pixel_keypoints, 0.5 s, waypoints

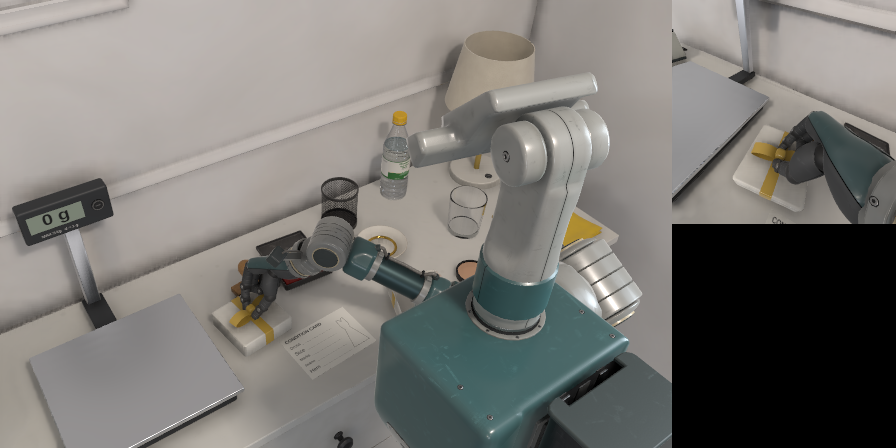R -157 156 1225, -34 88 34, -69 -47 55, 4, tips 15 32 124, 16 58 126, 6 45 63, -10 43 56, -22 42 51. Camera 965, 2 -76 -65

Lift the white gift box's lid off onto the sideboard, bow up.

R435542502419630503412621501t501510497i502490497m500500500r500500500l500500500
